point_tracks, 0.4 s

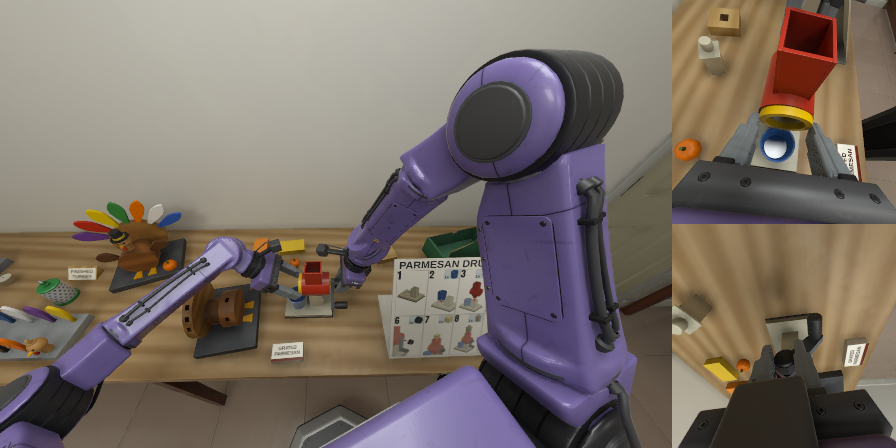R 14 169 641, -28 62 74, 2 77 -64, 27. L -114 172 640, 70 49 51, 3 70 -71, 59. Base. Camera 1547, 0 -71 -71
0: (354.1, 261.3, 0.553)
1: (339.6, 274.4, 0.656)
2: (340.2, 289.8, 0.626)
10: (258.2, 266.8, 0.579)
11: (293.7, 296.1, 0.612)
12: (296.4, 271.4, 0.668)
base: (0.000, 0.000, 0.000)

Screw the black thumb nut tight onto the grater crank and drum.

0: (350.6, 242.3, 0.617)
1: (339.4, 279.7, 0.651)
2: (339.6, 283.0, 0.631)
10: (256.0, 282.2, 0.559)
11: (295.1, 296.0, 0.630)
12: (295.9, 271.1, 0.652)
